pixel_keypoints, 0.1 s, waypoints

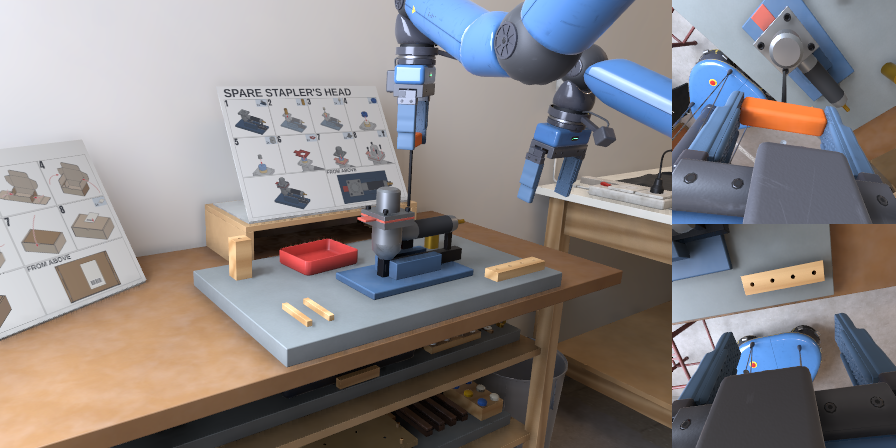R 379 -59 1059, -13 90 42, 83 -13 54, 94. L 130 -145 1001, -2 96 26, 35 -24 90, 75. Base. Camera 419, 2 -96 -27

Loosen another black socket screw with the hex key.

R725354501686454500726445500 L578265501597372472552374530 B500500500
